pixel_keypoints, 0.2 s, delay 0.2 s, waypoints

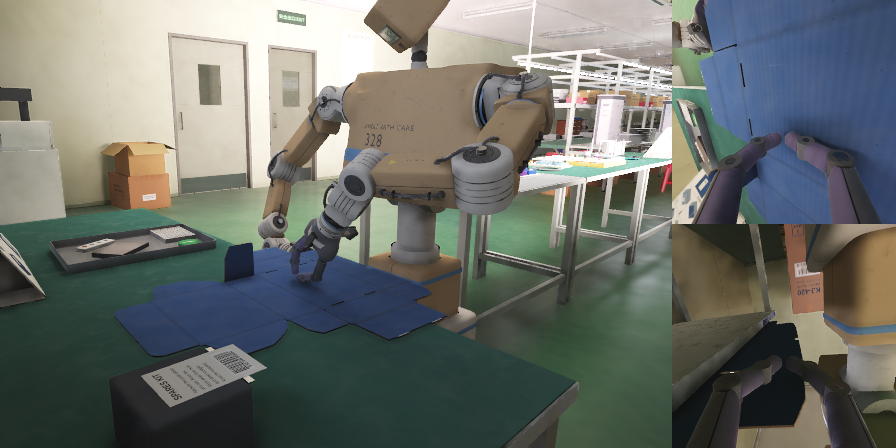R -38 107 1236, 60 14 -79, 79 -30 54, 4, tips 0 -11 146, 0 10 146. L -80 106 1029, -46 66 60, 50 75 -44, 3, tips 0 9 145, 0 -10 147. Base. Camera 1159, 1 -97 -23

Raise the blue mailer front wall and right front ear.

R480558449502575443512569447t500500500i500500499 L488522502468586498459565506t500519506i500500500 B500499500
